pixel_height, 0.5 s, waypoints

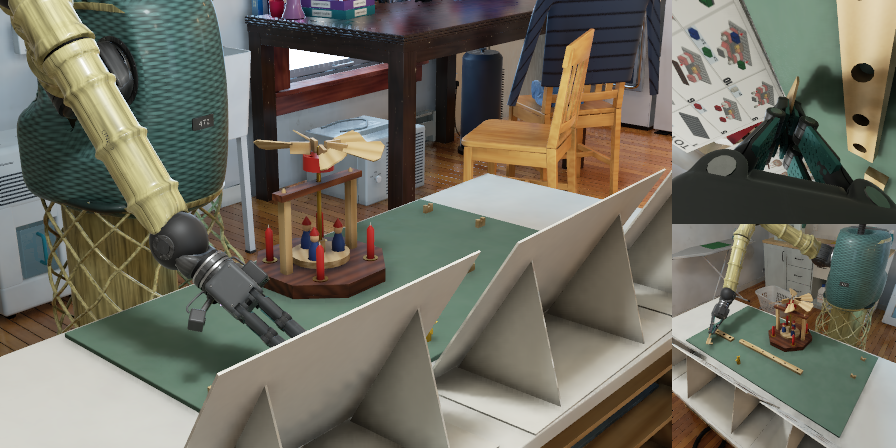R -71 627 1231, 74 55 -40, 2 56 83, 1. Base. Camera 702, -1 34 94, 100 2 0

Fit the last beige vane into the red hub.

R275275138461453486499 B500500500
